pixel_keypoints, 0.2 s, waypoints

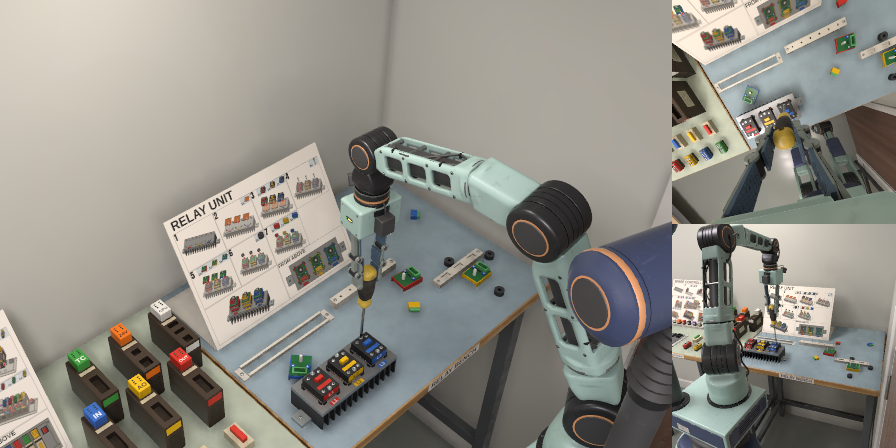R 58 93 1598, -2 78 63, 81 -36 47, 31. Base. Camera 1382, 4 -76 -65

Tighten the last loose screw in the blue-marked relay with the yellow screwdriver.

R533500502518574507539572496
